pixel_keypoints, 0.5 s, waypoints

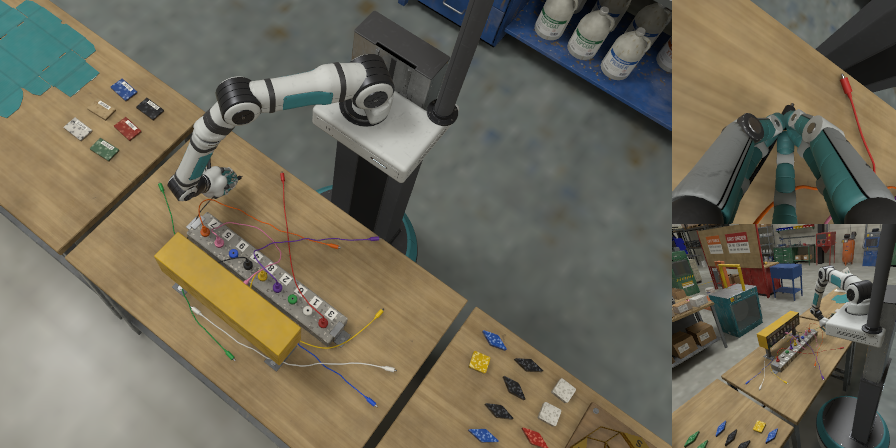R -349 -148 2148, 43 -15 89, 54 83 -12, 7, tips 0 -10 148, 11 -4 150, 7 9 150, -6 11 151, -12 -5 151. Base. Camera 1965, 6 -42 -90

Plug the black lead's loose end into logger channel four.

R373437498394428498396435499t500513495i482505494m490485493r511483493l519507494 B500500500
